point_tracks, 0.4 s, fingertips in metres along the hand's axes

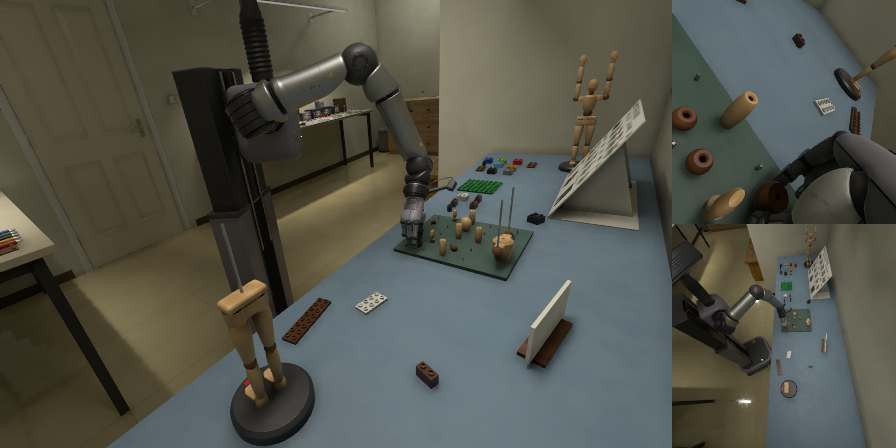R 212 46 821, 16 91 38, -50 41 -77, 14, tips 13 20 105, 12 56 105, 5 36 60, -9 34 53. Base. Camera 1143, -12 -91 -40
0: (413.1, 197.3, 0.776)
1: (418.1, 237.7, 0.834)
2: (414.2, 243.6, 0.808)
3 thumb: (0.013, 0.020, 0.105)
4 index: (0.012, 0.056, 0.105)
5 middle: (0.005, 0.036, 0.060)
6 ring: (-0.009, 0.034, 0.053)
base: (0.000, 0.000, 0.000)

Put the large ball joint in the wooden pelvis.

0: (412.9, 190.6, 0.769)
1: (417.1, 233.0, 0.822)
2: (414.8, 236.3, 0.807)
3 thumb: (0.013, 0.026, 0.104)
4 index: (0.014, 0.051, 0.104)
5 middle: (0.005, 0.036, 0.057)
6 ring: (-0.009, 0.035, 0.050)
